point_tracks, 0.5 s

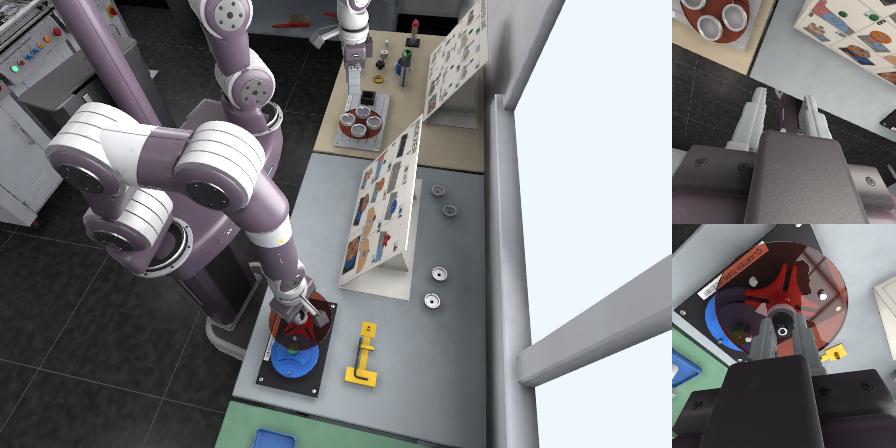R -86 206 863, 4 55 84, 56 -71 43, 21. L 43 -364 960, 3 55 83, 8 83 -55, 38. Base. Camera 1737, -3 -55 -84
0: (290.6, 291.1, 0.763)
1: (292.7, 318.4, 0.854)
2: (303.3, 304.2, 0.872)
10: (352.1, 37.6, 0.860)
11: (352.9, 89.4, 0.944)
12: (350.6, 75.6, 0.976)
base: (0.000, 0.000, 0.000)

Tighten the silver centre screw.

0: (290.4, 291.2, 0.763)
1: (295.3, 315.1, 0.858)
2: (299.7, 307.5, 0.868)
10: (352.1, 37.6, 0.860)
11: (352.9, 89.5, 0.944)
12: (350.6, 75.6, 0.976)
